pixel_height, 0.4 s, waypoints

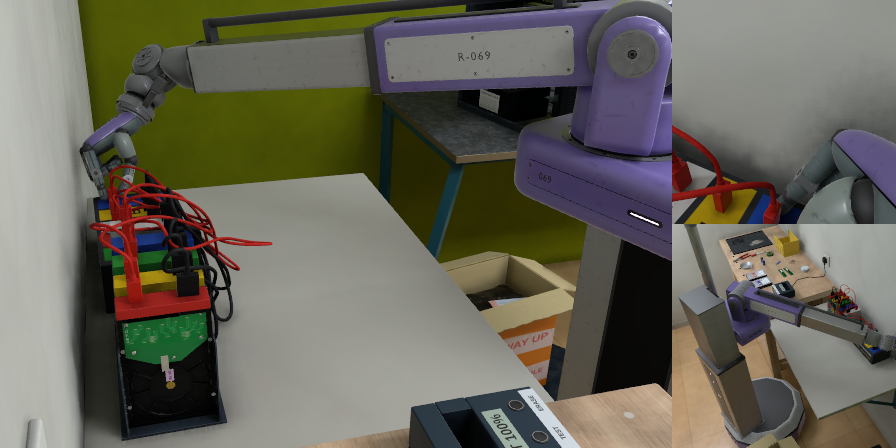R -358 507 1173, 22 85 -47, -93 3 -37, 0, tips 19 35 121, 16 63 122, 7 33 70, -7 29 64, -17 31 57. Base. Camera 604, 1 43 90, 100 -2 0

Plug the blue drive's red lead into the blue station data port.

R111182110500500500508t497493500i499503500m500502512r499501510l500499509 B500500500
